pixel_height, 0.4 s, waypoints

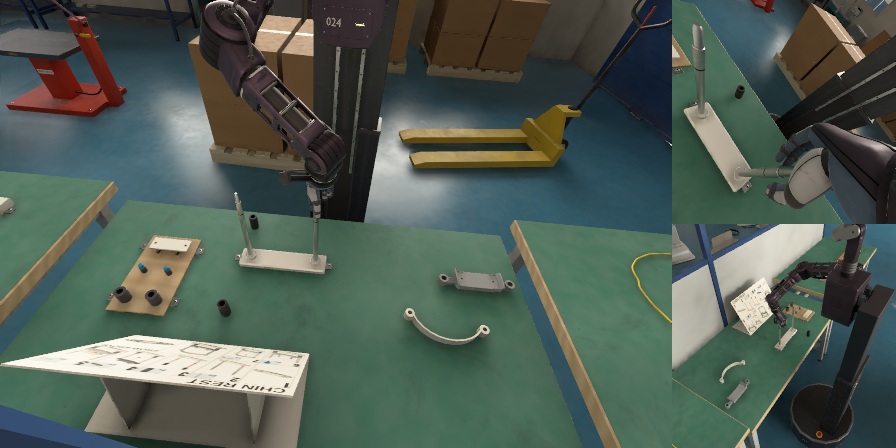R -18 511 517, 8 97 -25, -17 26 95, 24, tips 13 21 104, 20 58 105, 5 57 105, -8 34 55, -18 33 49. Base. Camera 741, 4 73 68, 100 -6 0

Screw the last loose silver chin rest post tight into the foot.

R314210229511496457500t500500500i500500500m500500500r500500501l500500501 B500500500
